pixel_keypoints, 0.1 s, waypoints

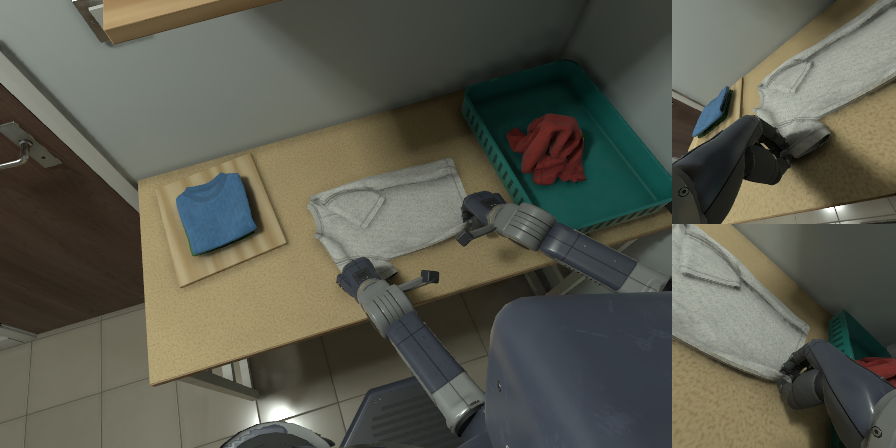R 312 3 953, 8 44 89, -26 -86 45, 0, tips 14 46 120, 19 59 125, 4 56 124, -12 53 122, -28 55 109. L 67 137 908, 8 44 90, 45 79 -42, 0, tips 17 -46 121, 21 -60 125, 4 -56 124, -13 -54 121, -28 -56 109. Base. Camera 1687, -9 -46 -88

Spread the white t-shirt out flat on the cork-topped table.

R644464502634506502631495502t505524487i501479491m501493497r500500500l500499500 L528564503531598502527586502t504475487i499519492m500507497r500502500l500501500 B499500500
